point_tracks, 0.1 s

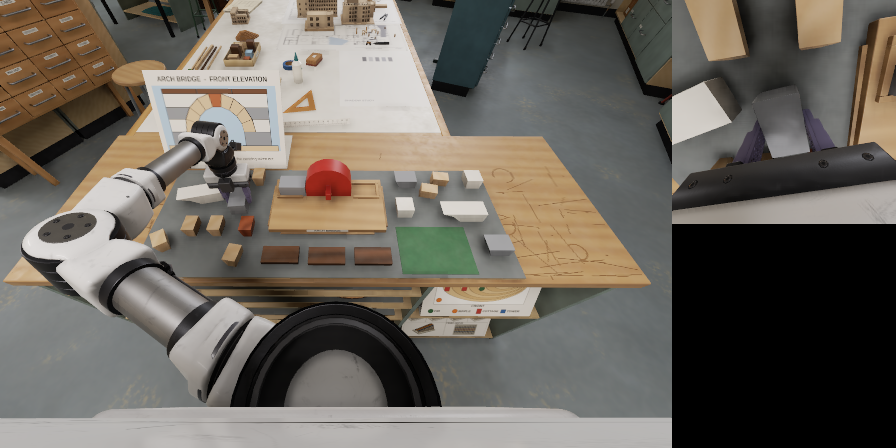R -298 -77 782, -1 58 82, 100 -6 5, 49. Base. Head 0 55. Camera 632, 0 -57 -82
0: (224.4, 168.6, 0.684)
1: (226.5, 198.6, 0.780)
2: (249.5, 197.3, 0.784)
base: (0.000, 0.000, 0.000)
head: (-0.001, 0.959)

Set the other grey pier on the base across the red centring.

0: (224.1, 166.3, 0.677)
1: (227.7, 196.8, 0.774)
2: (247.9, 195.7, 0.777)
